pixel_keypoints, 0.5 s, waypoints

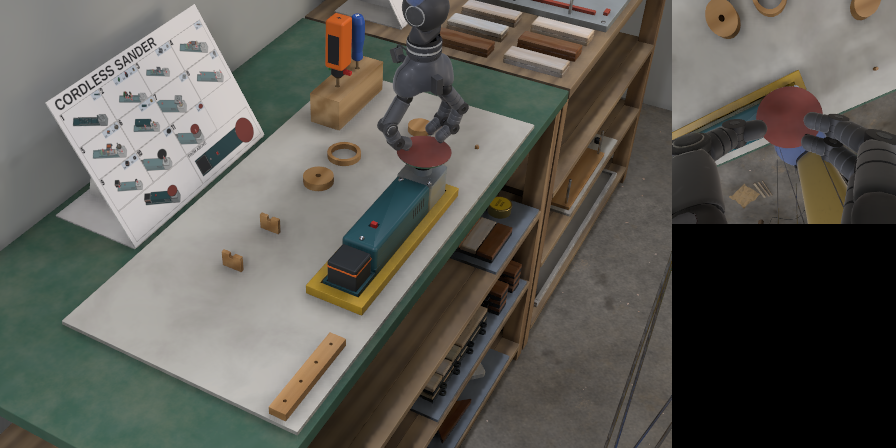R 152 -151 1768, 2 77 64, 86 -34 38, 43, tips 0 -33 163, 15 33 164, -15 33 164. Base. Camera 1158, 0 -77 -63

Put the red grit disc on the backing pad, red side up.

R585281497570374498596359496t500499497i500497496m500497496 B500500500
